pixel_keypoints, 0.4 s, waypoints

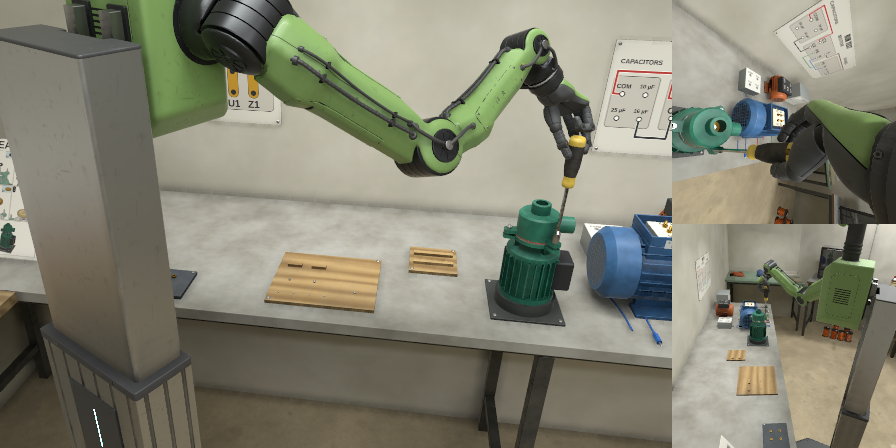R 457 -143 1135, 26 96 1, 74 -21 63, 34, tips 15 22 125, 24 71 125, 6 71 125, -10 40 65. Base. Camera 767, 2 -89 -46

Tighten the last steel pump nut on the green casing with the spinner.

R708306506729392498738386503t500500500i500500500m500500500r500500500 B500500500
